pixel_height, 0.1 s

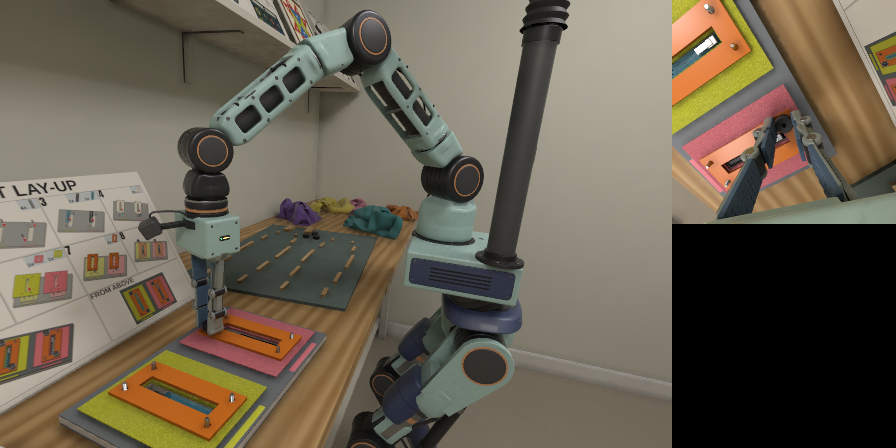R -198 307 518, -1 100 -1, -79 0 62, 23. Base. Camera 359, 2 24 97, 100 -6 0

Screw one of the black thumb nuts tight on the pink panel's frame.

R210317050500554499494
